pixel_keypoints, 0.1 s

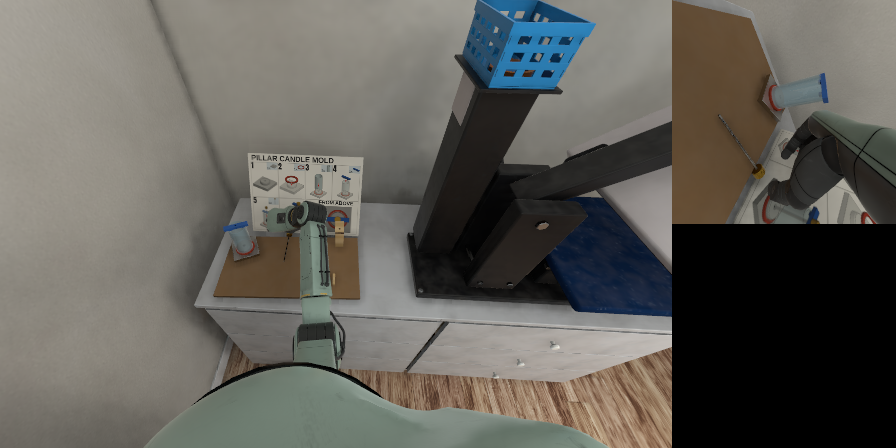R -183 12 978, 3 10 99, -100 -4 4, 24, tips 19 26 149, 20 86 150, 8 52 90, -14 48 80. Base. Camera 814, 0 -66 -75

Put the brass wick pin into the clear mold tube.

R443500511458506510443505509t500500500i500499500m500500499r500500500 B500500500
